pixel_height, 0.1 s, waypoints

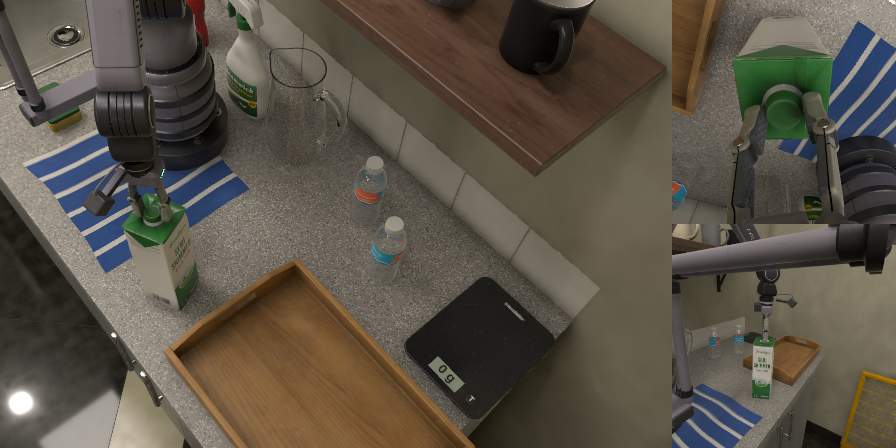R -196 786 527, 0 100 0, -99 0 16, 26. Camera 1031, 7 83 55, 100 -8 0

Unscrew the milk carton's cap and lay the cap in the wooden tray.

R151209240500401500474
